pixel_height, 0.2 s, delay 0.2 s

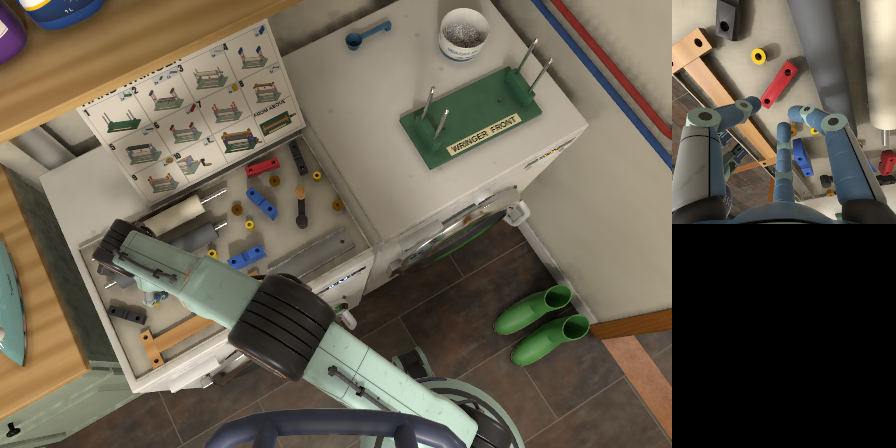R -339 1038 197, 0 100 0, 43 0 90, 28, tips 0 -38 147, 12 7 147, -12 7 147. Base. Camera 1125, 0 96 29, 100 0 0

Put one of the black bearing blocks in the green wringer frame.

R172277086500500500500t500500500i500500500m500500500 B531517567
